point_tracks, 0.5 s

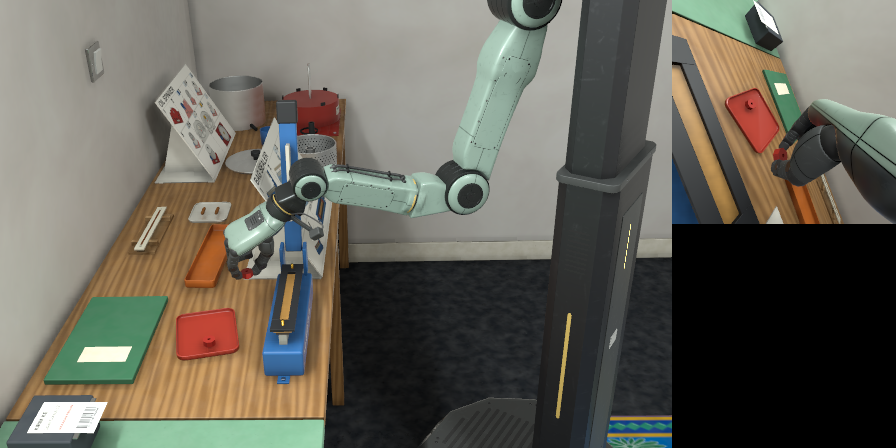R -194 102 1611, -14 67 73, -92 19 -35, 8, tips 20 37 149, 21 75 150, 9 54 76, -14 51 67. Base. Camera 941, -4 -89 -46
0: (248.9, 233.3, 1.524)
1: (252.1, 268.5, 1.616)
2: (239.6, 271.3, 1.606)
3: (0.020, 0.037, 0.149)
4: (0.021, 0.075, 0.150)
5: (0.009, 0.054, 0.076)
6: (-0.014, 0.051, 0.067)
base: (0.000, 0.000, 0.000)

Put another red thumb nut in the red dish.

0: (206.9, 260.8, 1.515)
1: (213.0, 294.8, 1.607)
2: (203.7, 296.2, 1.602)
3: (0.022, 0.056, 0.143)
4: (0.024, 0.054, 0.143)
5: (0.009, 0.053, 0.077)
6: (-0.014, 0.051, 0.068)
